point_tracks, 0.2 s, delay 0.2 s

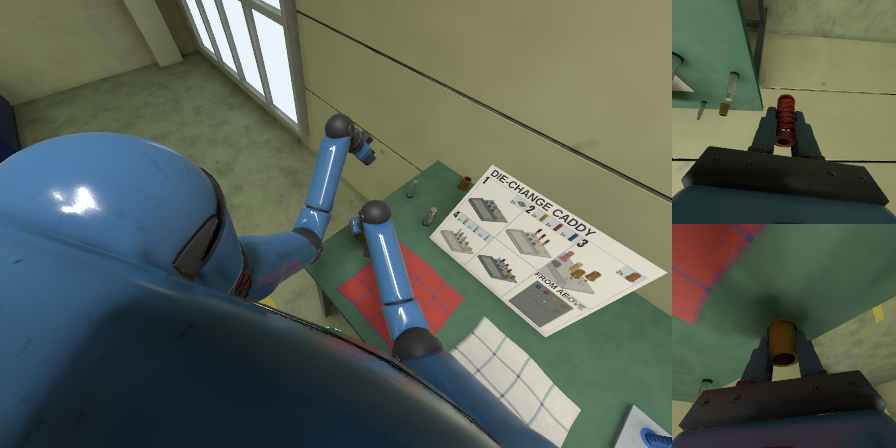R 88 24 831, -5 22 98, -99 13 -8, 34. L 111 -233 825, 45 6 89, -57 -74 34, 24. Base. Camera 760, 0 -53 -85
0: (366.8, 222.3, 0.714)
1: (368.0, 228.8, 0.833)
2: (352.8, 230.9, 0.829)
10: (353.9, 142.5, 0.718)
11: (363.4, 150.9, 0.832)
12: (371.4, 159.2, 0.817)
base: (0.000, 0.000, 0.000)

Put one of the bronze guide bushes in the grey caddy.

0: (389.6, 231.9, 0.678)
1: (384.2, 234.8, 0.797)
2: (378.1, 234.9, 0.797)
10: (379.1, 156.4, 0.694)
11: (385.8, 168.7, 0.806)
12: (389.9, 172.4, 0.798)
